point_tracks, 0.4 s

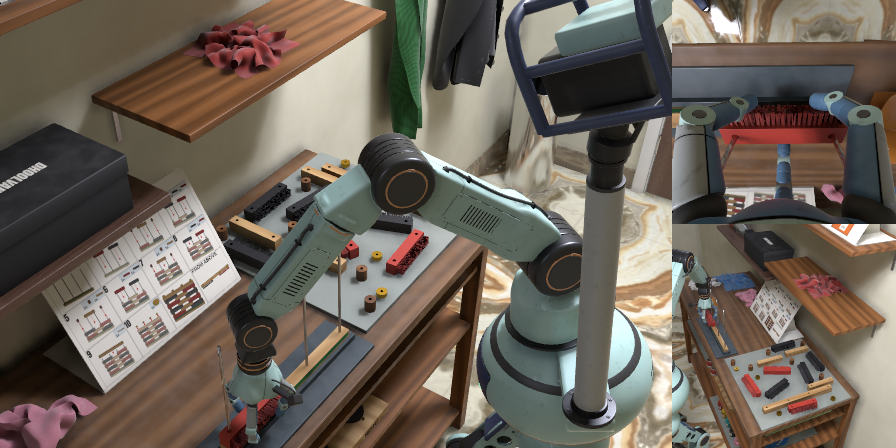R -144 360 1534, -1 79 62, -91 24 -33, 70, tips 0 -42 146, 36 20 146, -39 23 147. Base. Camera 1289, -1 -79 -61
0: (254.4, 373.7, 1.460)
1: (280.0, 409.4, 1.549)
2: (234.4, 424.9, 1.519)
3: (0.000, -0.042, 0.146)
4: (0.036, 0.020, 0.146)
5: (-0.039, 0.023, 0.147)
base: (0.000, 0.000, 0.000)

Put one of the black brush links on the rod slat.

0: (254.1, 370.6, 1.455)
1: (280.0, 406.6, 1.544)
2: (233.8, 422.2, 1.514)
3: (0.000, -0.043, 0.147)
4: (0.037, 0.021, 0.147)
5: (-0.038, 0.022, 0.147)
